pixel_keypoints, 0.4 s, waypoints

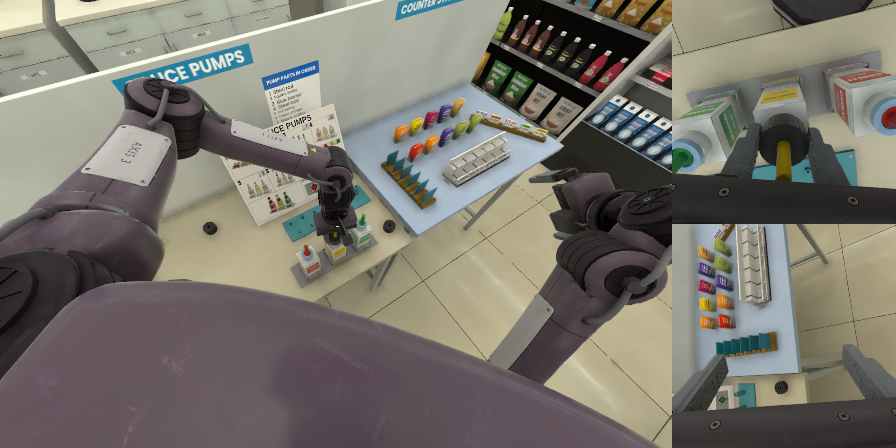R 412 -32 465, 20 -15 97, 44 90 5, 110. L -2 40 737, 0 50 86, -97 21 -12, 43. Base. Camera 1579, 0 -50 -87

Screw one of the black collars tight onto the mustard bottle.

R766482500 L498487501491512517505525487 B500500500
